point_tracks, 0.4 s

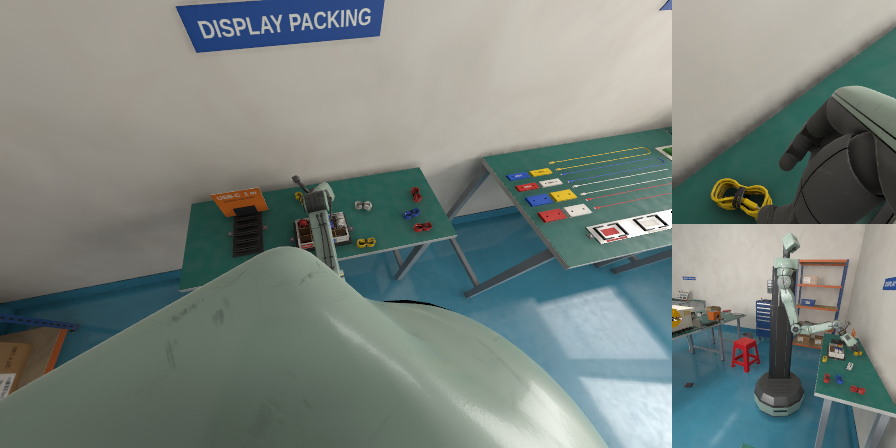R -109 -114 941, -54 12 83, 69 -49 52, 24, tips 19 26 149, 19 86 150, 8 53 89, -14 48 80. Base. Head 56 59. Camera 1597, 0 -52 -85
0: (323.4, 188.8, 0.841)
1: (305.1, 198.1, 0.930)
2: (313.1, 193.6, 0.953)
3: (0.019, 0.026, 0.149)
4: (0.019, 0.086, 0.150)
5: (0.008, 0.053, 0.089)
6: (-0.014, 0.048, 0.080)
base: (0.000, 0.000, 0.000)
head: (0.972, 1.024)

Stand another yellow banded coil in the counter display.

0: (320.1, 191.8, 0.869)
1: (302.7, 200.5, 0.957)
2: (310.6, 196.0, 0.980)
4: (0.019, 0.087, 0.150)
5: (0.007, 0.052, 0.089)
head: (0.971, 1.024)
